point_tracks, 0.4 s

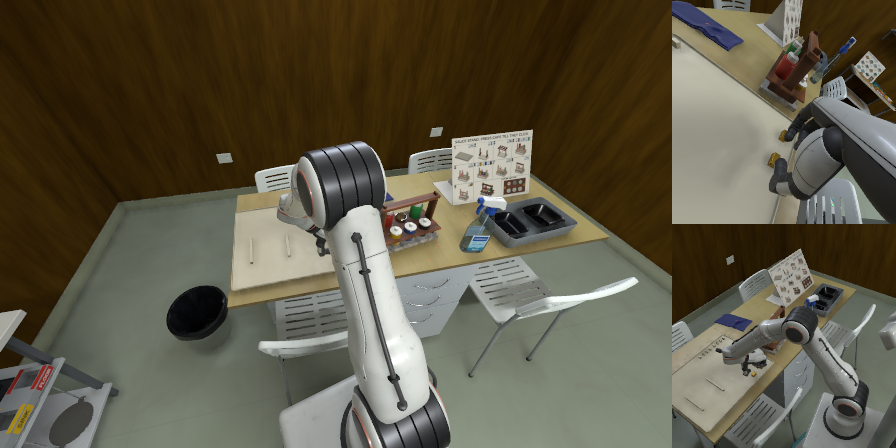R 6 104 959, 1 72 69, 97 -18 18, 21, tips 24 37 155, 24 96 156, 9 62 105, -14 57 94, -30 55 85. Base. Head -24 43. Camera 794, 0 -72 -69
0: (336.6, 228.3, 0.876)
1: (331.2, 252.7, 0.955)
2: (342.1, 250.4, 0.963)
3: (0.024, 0.037, 0.155)
4: (0.024, 0.096, 0.156)
5: (0.009, 0.062, 0.105)
6: (-0.014, 0.057, 0.094)
7: (-0.030, 0.055, 0.085)
base: (0.000, 0.000, 0.000)
head: (-0.417, 0.759)

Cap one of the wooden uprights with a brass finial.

0: (334.6, 231.6, 0.878)
1: (329.4, 255.8, 0.957)
2: (340.5, 253.8, 0.963)
3: (0.023, 0.037, 0.155)
4: (0.024, 0.097, 0.156)
7: (-0.030, 0.056, 0.085)
head: (-0.418, 0.759)
